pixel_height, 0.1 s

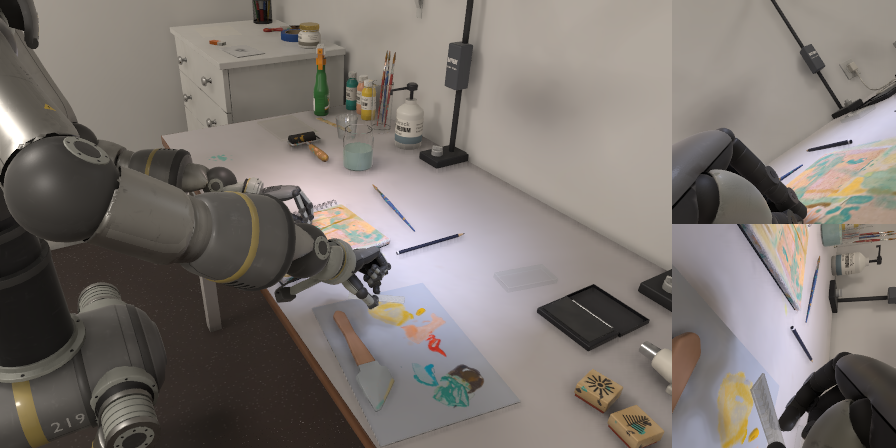R 74 536 669, 63 77 -9, 15 0 99, 5, tips 15 26 90, 15 49 92, 5 37 57, -8 34 50, -18 34 46. L -59 576 969, 62 76 -19, -78 62 -7, 0, tips 11 -36 104, 17 -41 105, 3 -41 106, -11 -40 102, -23 -40 92. Camera 598, 0 51 86, 100 -1 0

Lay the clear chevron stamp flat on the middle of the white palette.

R397315051499518500495t500503499i501497498m500500500r500500500l500500500 L305224015499500501501t503495498i500507497m501503498r500501500l500500500
